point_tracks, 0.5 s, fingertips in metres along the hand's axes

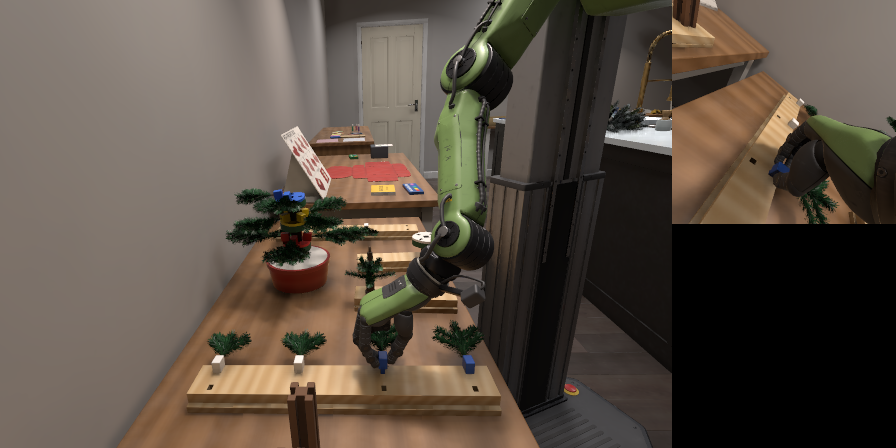R 74 210 590, 1 92 38, -100 -2 5, 9, tips 15 34 124, 24 58 125, 6 58 125, -10 41 60. Base. Camera 1170, -5 -94 -32
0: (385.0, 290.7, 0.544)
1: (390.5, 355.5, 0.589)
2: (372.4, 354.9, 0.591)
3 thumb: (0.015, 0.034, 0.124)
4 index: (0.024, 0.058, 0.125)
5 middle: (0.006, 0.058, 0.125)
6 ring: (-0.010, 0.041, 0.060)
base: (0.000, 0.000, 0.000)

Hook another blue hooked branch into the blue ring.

0: (389.1, 274.2, 0.532)
1: (388.0, 341.5, 0.578)
2: (375.2, 340.7, 0.578)
3 thumb: (0.017, 0.054, 0.116)
4 index: (0.022, 0.049, 0.121)
5 middle: (0.005, 0.049, 0.121)
6 ring: (-0.010, 0.042, 0.056)
